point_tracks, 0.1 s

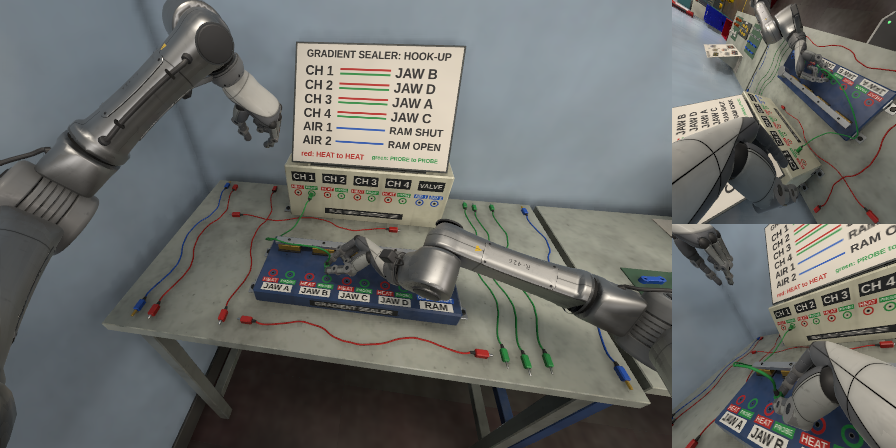R -13 97 632, -84 43 34, -3 -66 75, 0, tips 17 42 132, 17 63 135, 7 48 67, -11 46 60. L -177 -190 626, -28 33 90, -94 -29 -19, 15, tips 15 -29 134, 16 -72 135, 7 -47 80, -11 -43 72. Base. Head 0 41. Camera 583, 0 -75 -66
0: (376.1, 244.1, 0.591)
1: (329.4, 269.0, 0.624)
2: (329.2, 262.2, 0.639)
3: (0.017, 0.042, 0.132)
4: (0.017, 0.063, 0.135)
5: (0.007, 0.048, 0.067)
6: (-0.011, 0.046, 0.060)
10: (258.2, 99.7, 0.518)
11: (248.8, 135.9, 0.623)
12: (264.1, 141.2, 0.630)
13: (0.015, -0.029, 0.134)
14: (0.016, -0.072, 0.135)
15: (0.007, -0.047, 0.080)
16: (-0.011, -0.043, 0.072)
base: (0.000, 0.000, 0.000)
head: (-0.001, 0.721)

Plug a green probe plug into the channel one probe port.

0: (375.5, 246.6, 0.590)
1: (328.9, 270.5, 0.626)
2: (328.7, 263.4, 0.641)
3: (0.020, 0.078, 0.112)
4: (0.027, 0.018, 0.105)
5: (0.007, 0.048, 0.068)
10: (258.2, 99.6, 0.518)
11: (249.1, 136.0, 0.623)
12: (264.1, 141.1, 0.630)
14: (0.016, -0.073, 0.135)
15: (0.006, -0.047, 0.080)
16: (-0.011, -0.043, 0.071)
